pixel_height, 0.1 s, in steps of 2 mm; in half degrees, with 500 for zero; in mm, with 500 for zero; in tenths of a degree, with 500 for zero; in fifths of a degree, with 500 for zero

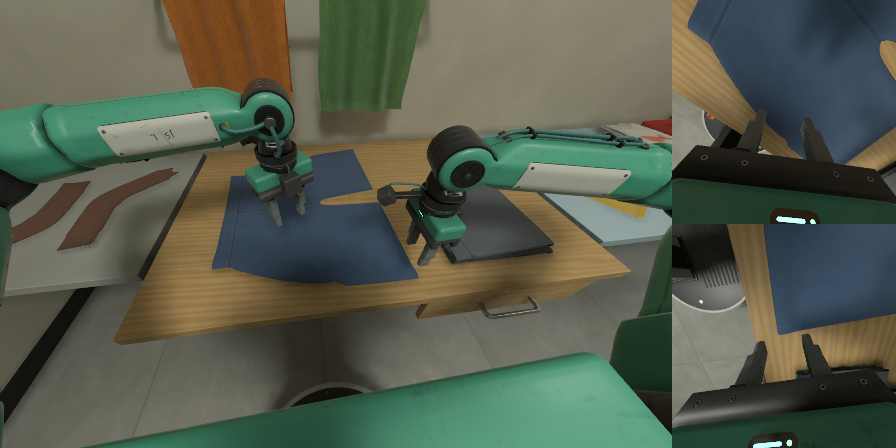R 170 372 285, -1 100 0, -18 0 98, 46. L -100 329 348, 0 100 0, 78 0 63, 46. Base. Head -9 46. Camera 1252, 0 72 69, 100 0 0

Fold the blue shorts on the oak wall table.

R416250437500500500500 L276219455500481500500 B500500500
